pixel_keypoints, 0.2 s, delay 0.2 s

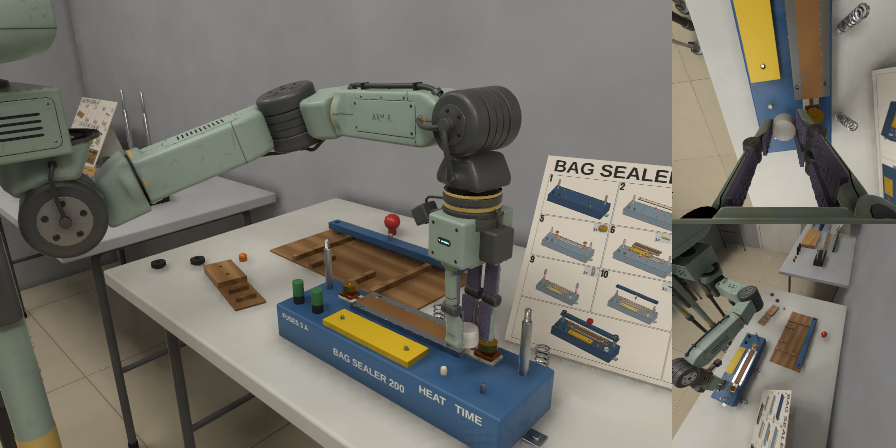R 156 123 645, 4 94 34, 81 -23 54, 27. Base. Camera 462, -4 -94 -33

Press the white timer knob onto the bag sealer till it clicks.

R652552441636706447657687440 B500500500
